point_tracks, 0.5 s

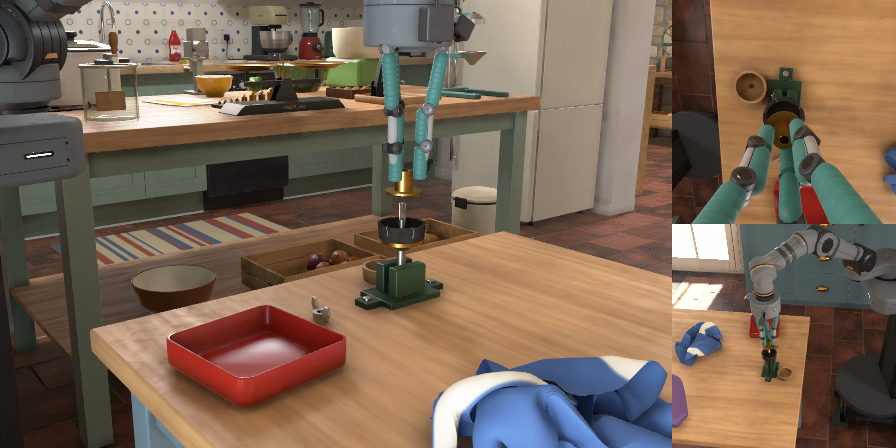R 80 -66 845, 0 97 26, 99 4 -13, 20. Base. Camera 314, 0 -97 -26
0: (406.2, 62.0, 0.813)
1: (386.0, 166.4, 0.847)
2: (420.4, 167.3, 0.842)
base: (0.000, 0.000, 0.000)

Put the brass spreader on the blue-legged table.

0: (408.0, 65.2, 0.756)
1: (389.8, 177.1, 0.790)
2: (419.8, 178.0, 0.786)
